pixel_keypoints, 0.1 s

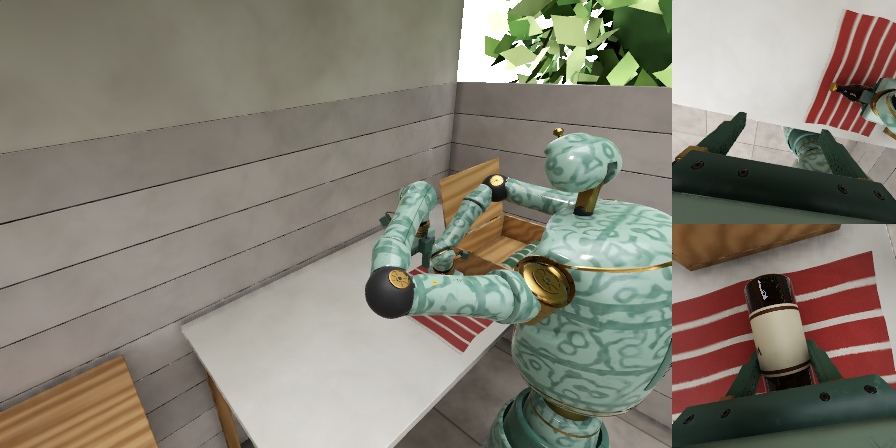R 405 242 1237, 35 71 61, 62 31 -72, 59. L 205 126 928, 6 89 45, 76 -33 56, 100. Base. Camera 827, -5 -90 -44

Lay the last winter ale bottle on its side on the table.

R607574505604600502620613508 L577510500
